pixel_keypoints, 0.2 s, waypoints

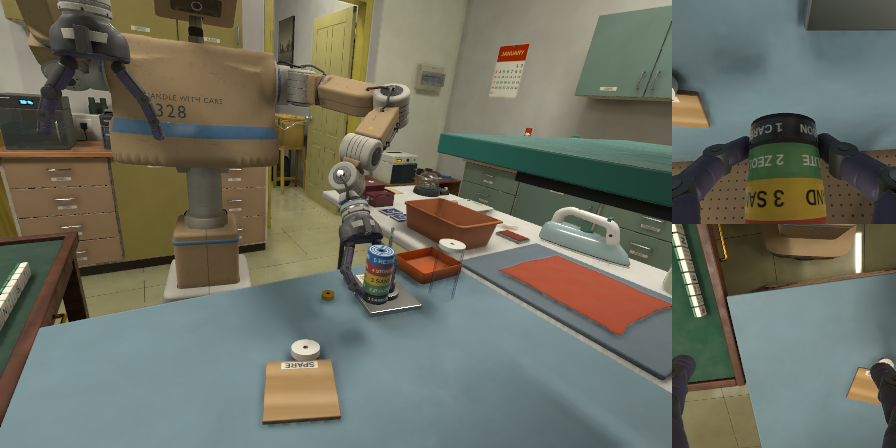R -356 -146 507, -9 93 35, 94 -4 33, 126, tips 0 -74 146, 0 74 147. L 75 122 632, 21 91 -35, 92 -6 39, 41, tips 0 29 145, 0 -29 146. Base. Camera 425, 8 -93 -35

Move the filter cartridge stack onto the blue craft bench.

R256226500 L520537498544622491523627502t500468487i500546477 B500500500
